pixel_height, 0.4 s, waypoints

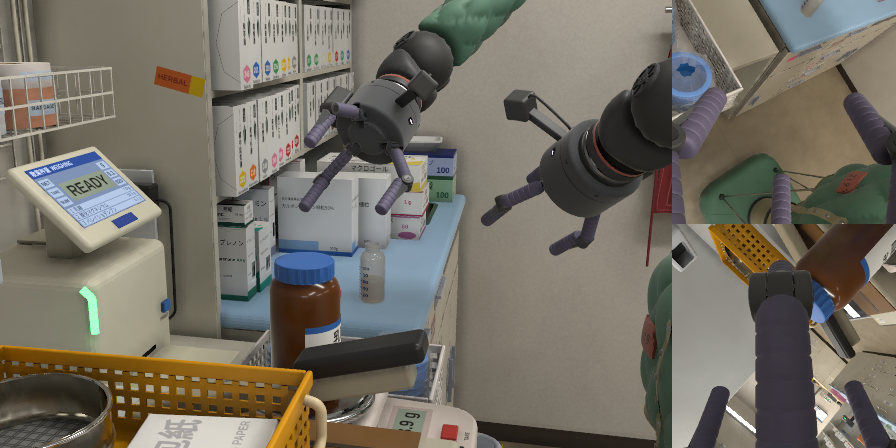R -7 160 770, -46 49 -74, 36 86 35, 102. L 210 200 815, -31 57 76, 28 -71 65, 85. Camera 473, 0 25 97, 100 1 0

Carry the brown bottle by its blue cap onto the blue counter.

R304219291510490507500 L525214274500500500500
